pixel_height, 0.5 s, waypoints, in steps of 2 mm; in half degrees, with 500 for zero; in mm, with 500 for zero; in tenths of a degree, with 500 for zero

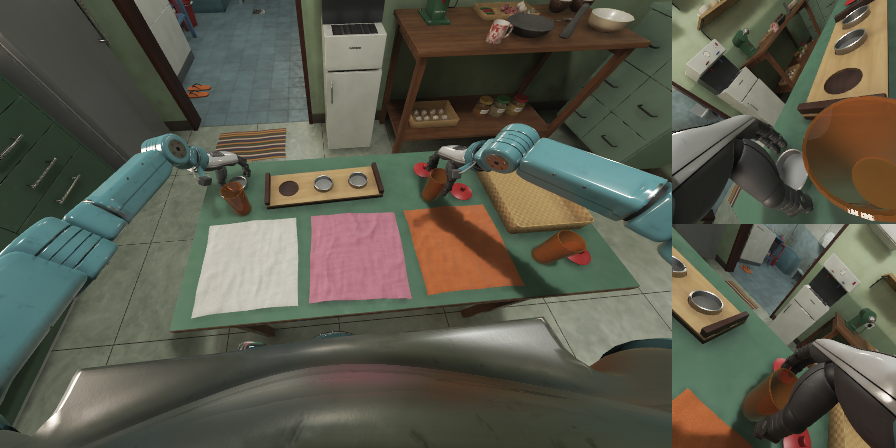R 291 485 436, -1 100 0, -17 -1 99, 77, tips 16 0 124, 21 92 125, 4 93 126. L -314 543 477, 0 100 0, -49 0 -87, 73, tips 15 -2 125, 21 -91 126, 4 -91 125. Base. Camera 1347, 0 86 51, 100 0 0

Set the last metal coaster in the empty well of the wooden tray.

R437178431500500500501t500500500i500500500m500500500 L236181402501500500486t500495500i500508500m500510500 B500499500
